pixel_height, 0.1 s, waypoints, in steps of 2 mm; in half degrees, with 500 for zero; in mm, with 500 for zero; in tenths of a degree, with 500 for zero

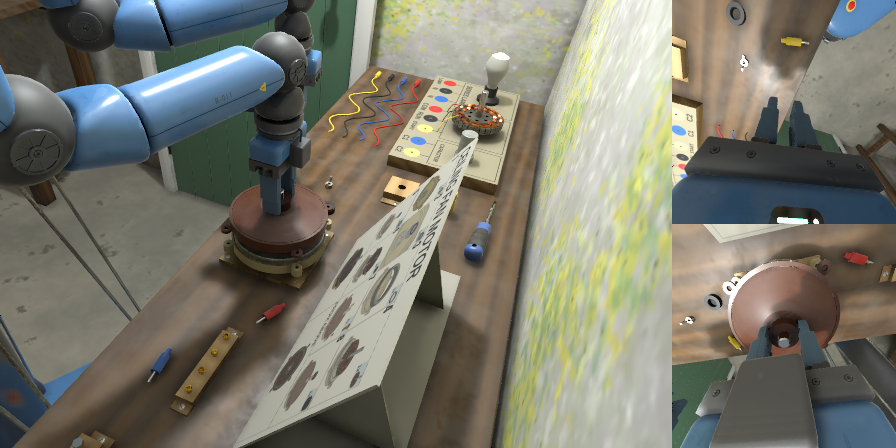R -56 479 614, 0 100 0, -38 0 -93, 40. L -51 453 844, 0 100 0, -98 0 21, 20. Base. Camera 1395, 5 65 76, 100 -8 0

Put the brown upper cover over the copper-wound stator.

R278206448500500500490 L291113471500499501500 B500500500
